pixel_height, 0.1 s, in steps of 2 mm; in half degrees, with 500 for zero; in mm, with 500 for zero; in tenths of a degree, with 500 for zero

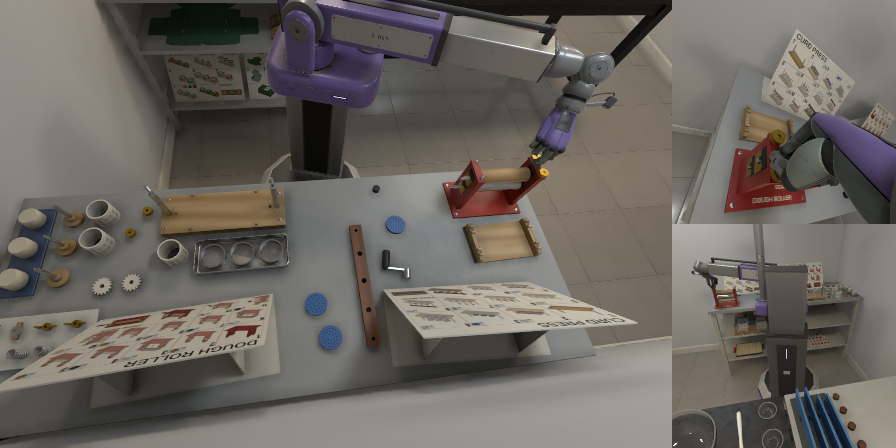R 610 669 540, 0 100 -1, -37 -1 -93, 0, tips 28 49 116, 22 55 121, 6 56 123, -8 29 65, -17 31 57. Base. Camera 1705, 6 90 43, 100 -7 0

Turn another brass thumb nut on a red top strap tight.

R538157518501500500526t489477506i502518502m501514500r500502509l500500509 B500500500
